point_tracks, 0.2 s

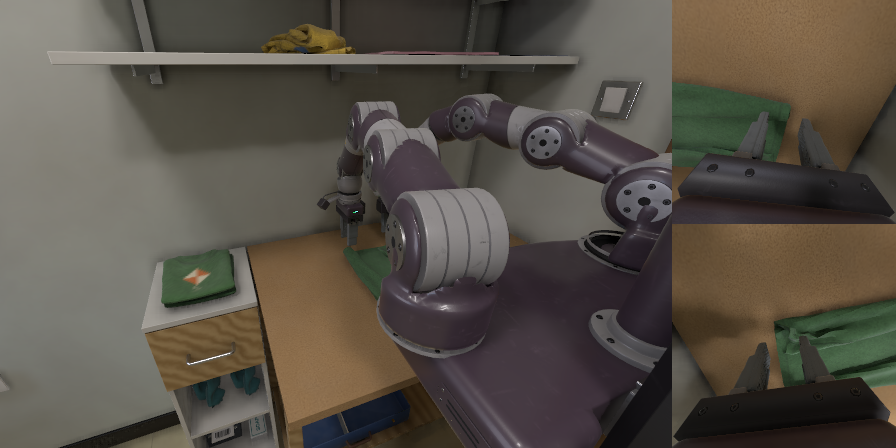R 172 25 990, 1 89 46, 36 42 -83, 42. L 39 41 956, 0 89 46, -35 -43 83, 43. Base. Camera 1322, 0 -89 -46
0: (391.5, 195.8, 0.936)
1: (383.9, 226.5, 1.016)
2: (393.7, 235.2, 0.965)
10: (348.3, 200.5, 0.902)
11: (343.7, 231.7, 0.983)
12: (351.6, 241.2, 0.930)
base: (0.000, 0.000, 0.000)

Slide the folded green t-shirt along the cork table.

0: (391.3, 196.0, 0.936)
1: (383.7, 226.7, 1.017)
2: (393.5, 235.3, 0.965)
10: (348.3, 200.7, 0.902)
11: (343.7, 231.9, 0.983)
12: (351.6, 241.3, 0.931)
